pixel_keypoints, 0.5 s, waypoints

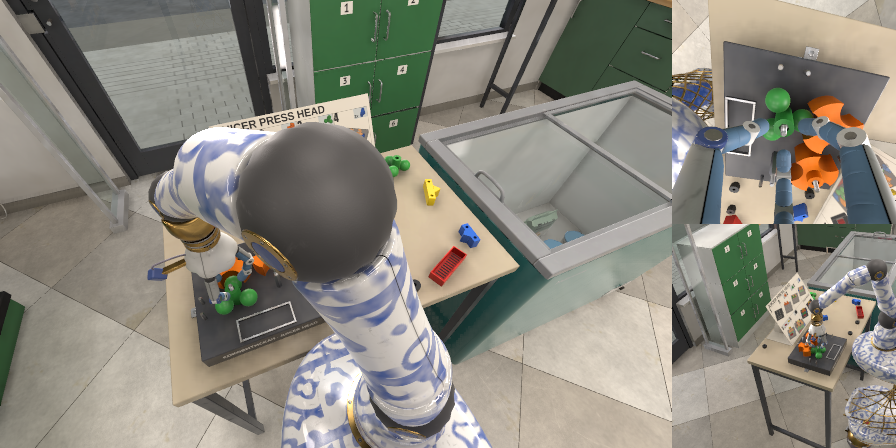R -222 119 632, 0 63 77, -5 -77 63, 39, tips 0 -28 146, 24 13 146, -24 14 146. Base. Head -21 51. Camera 692, 0 -63 -78

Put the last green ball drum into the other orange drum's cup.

R369526470386600470392558478t500499500i501501501m499501501 B500500500
